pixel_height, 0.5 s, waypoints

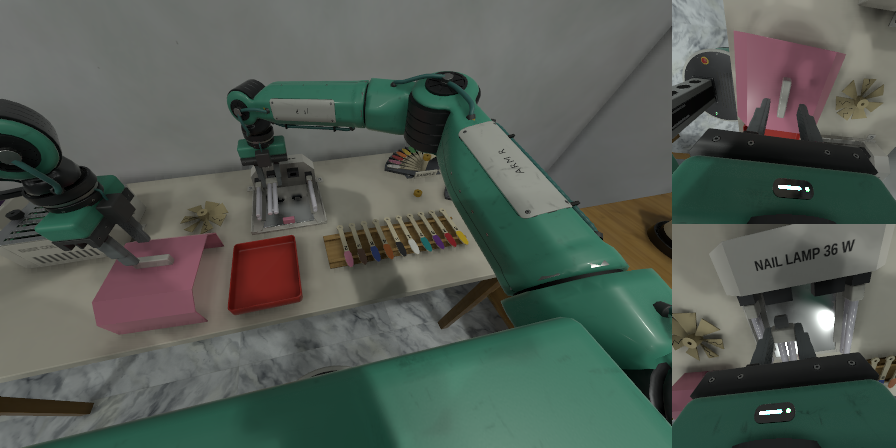R -180 397 504, 0 100 0, 98 0 21, 31. L -364 336 234, 0 100 0, -15 0 99, 40. Base. Head -12 49. Camera 482, 0 75 66, 100 0 0

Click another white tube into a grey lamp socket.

R271181084500500500469 L134247146 B500500500 E501500
